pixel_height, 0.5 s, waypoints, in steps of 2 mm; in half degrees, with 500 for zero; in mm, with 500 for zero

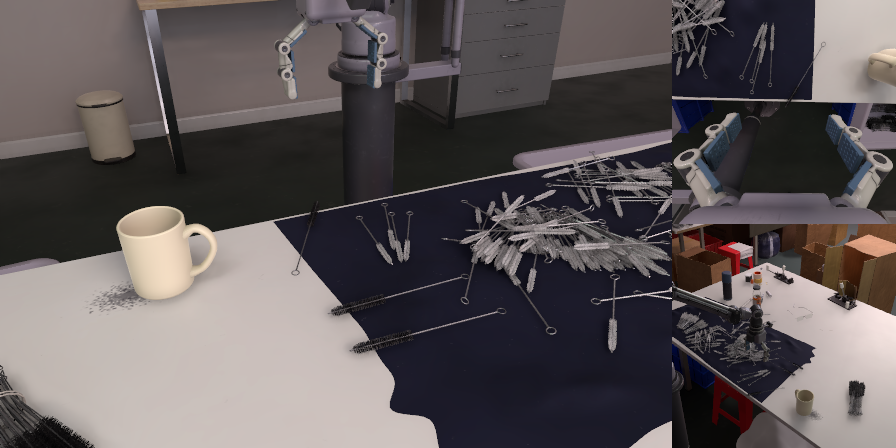R -9 190 693, 0 100 0, -94 0 -35, 106. Camera 1150, -1 50 87, 100 3 0

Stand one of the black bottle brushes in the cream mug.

R326106471503507500469
